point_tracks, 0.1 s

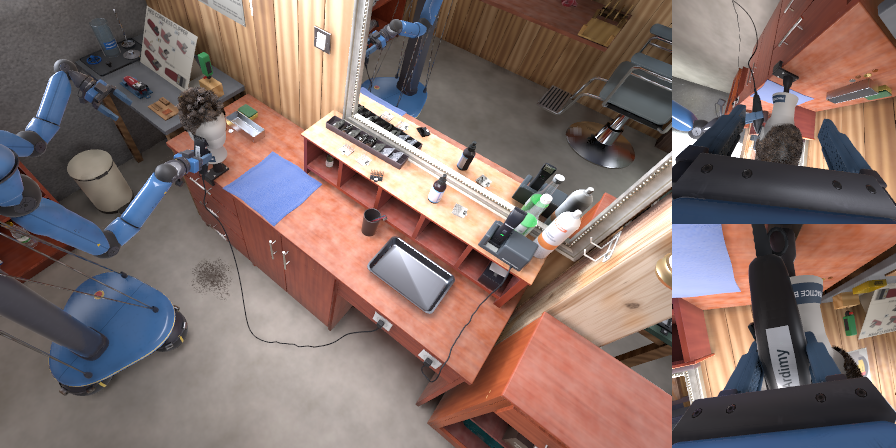R -556 -289 1513, 29 -48 83, -93 -33 14, 51. L -895 -479 1518, 70 54 47, 24 -80 55, 94. Base. Camera 2095, 7 -56 -83
0: (183.3, 163.4, 1.413)
1: (209.2, 156.2, 1.508)
2: (194.1, 151.0, 1.518)
10: (91.9, 87.8, 1.461)
11: (128.5, 100.1, 1.549)
12: (113.0, 117.0, 1.486)
base: (0.000, 0.000, 0.000)

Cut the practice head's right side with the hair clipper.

0: (183.3, 162.7, 1.412)
1: (208.2, 155.4, 1.508)
2: (195.1, 150.9, 1.517)
